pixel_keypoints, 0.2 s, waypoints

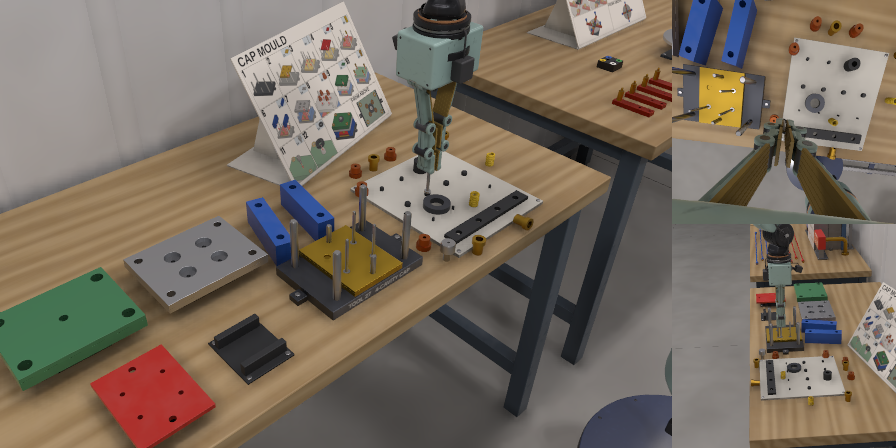R 168 -117 1185, 1 80 61, 75 -41 52, 4. Camera 780, 0 -80 -60

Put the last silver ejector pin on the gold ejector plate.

R570311475561408476570402474
